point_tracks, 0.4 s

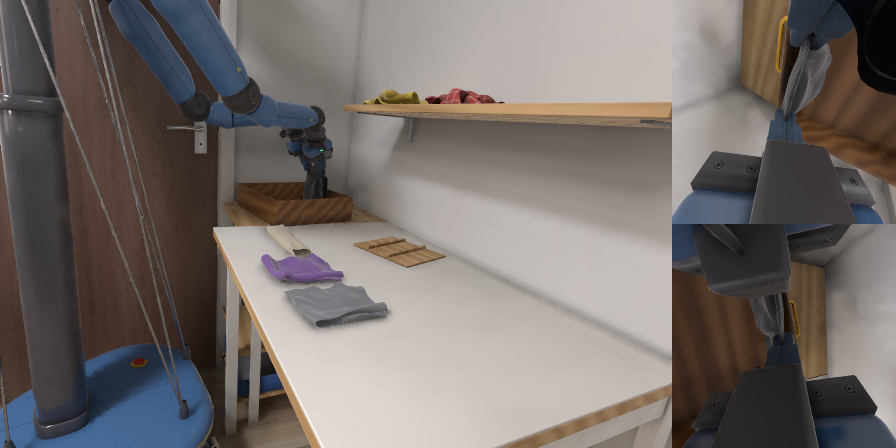R -55 -194 1420, 8 66 74, 79 -49 36, 4. L -108 -219 1508, 25 79 56, -80 50 -35, 4. Base. Camera 336, 8 -96 -25
0: (316.0, 142.9, 1.330)
1: (317.1, 171.3, 1.415)
2: (322.4, 168.4, 1.424)
10: (297.8, 138.1, 1.441)
11: (304.6, 167.8, 1.504)
12: (309.7, 165.1, 1.512)
base: (0.000, 0.000, 0.000)

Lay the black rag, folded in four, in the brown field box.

0: (313.5, 145.6, 1.333)
1: (314.8, 173.7, 1.418)
2: (319.5, 171.2, 1.426)
10: (295.5, 140.4, 1.443)
11: (302.6, 169.9, 1.506)
12: (306.8, 167.6, 1.513)
